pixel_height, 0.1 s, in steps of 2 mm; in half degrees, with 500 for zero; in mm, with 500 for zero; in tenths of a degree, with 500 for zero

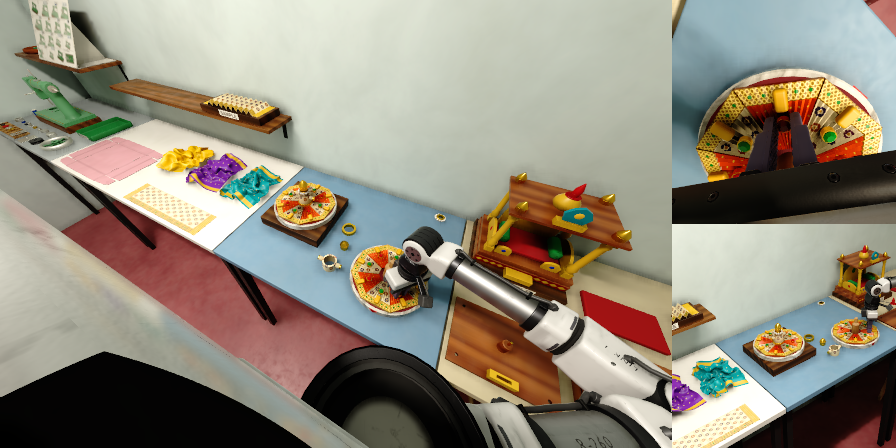R 181 606 282, -1 100 0, -93 -1 -36, 15. Base. Camera 1449, 0 74 67, 100 0 0

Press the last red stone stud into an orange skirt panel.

R398291421500500500514 B500500500
